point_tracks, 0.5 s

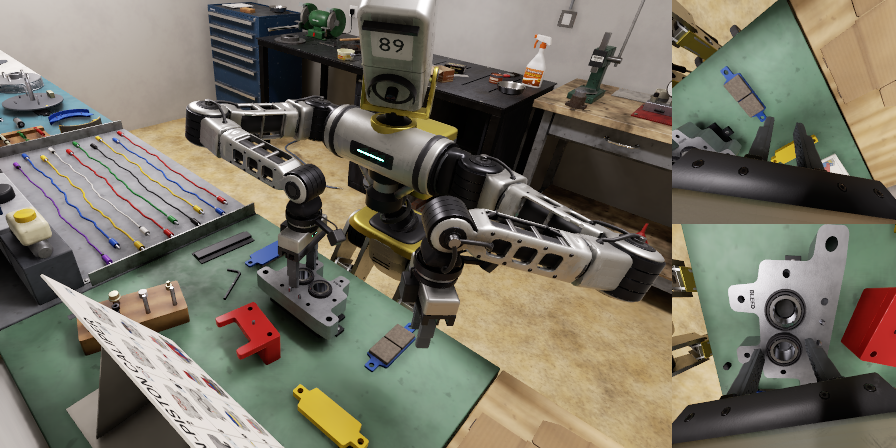R -69 100 887, -6 83 56, -47 47 -75, 57. L 136 173 685, -6 83 56, 3 56 -83, 28. Base. Camera 664, 6 -83 -56
0: (302.7, 223.3, 0.820)
1: (311.2, 261.1, 0.915)
2: (291.6, 281.7, 0.858)
10: (433.9, 273.7, 0.618)
11: (422.6, 342.4, 0.665)
12: (416.7, 319.3, 0.705)
base: (0.000, 0.000, 0.000)

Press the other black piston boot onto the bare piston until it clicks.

0: (302.9, 220.0, 0.816)
1: (309.4, 260.4, 0.905)
2: (294.0, 276.4, 0.860)
10: (433.8, 273.5, 0.618)
11: (422.5, 342.3, 0.665)
12: (416.7, 319.2, 0.705)
